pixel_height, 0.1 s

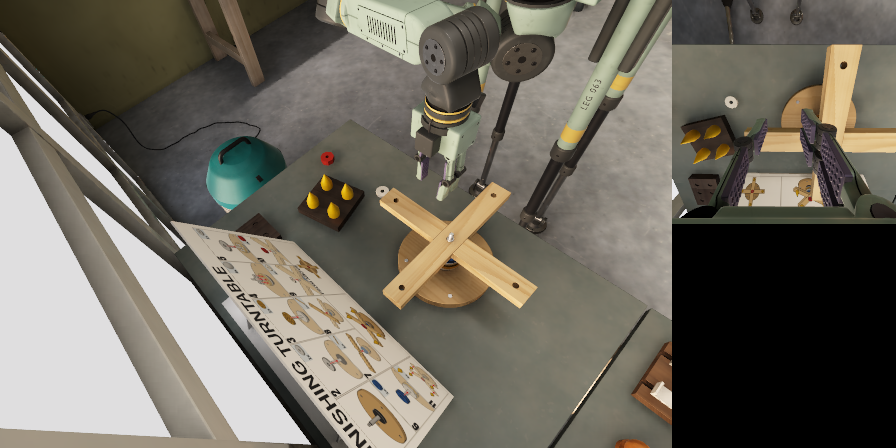R 104 510 404, -2 100 0, 68 1 -74, 43. Base. Camera 661, -12 84 53, 99 14 0

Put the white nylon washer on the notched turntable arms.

R424165133501500499500 B500500500
